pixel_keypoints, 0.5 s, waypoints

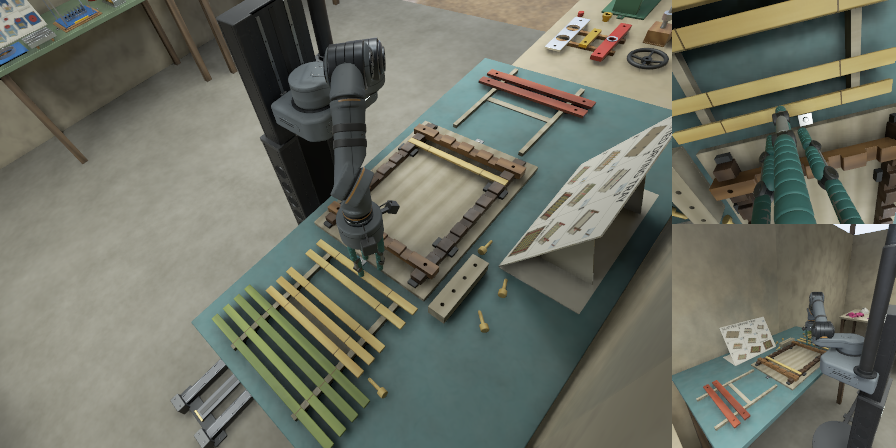R 83 102 986, 17 61 78, -95 -10 29, 42. Base. Camera 869, -18 -60 -78

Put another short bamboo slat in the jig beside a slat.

R523519494539562496519558494 B500500500
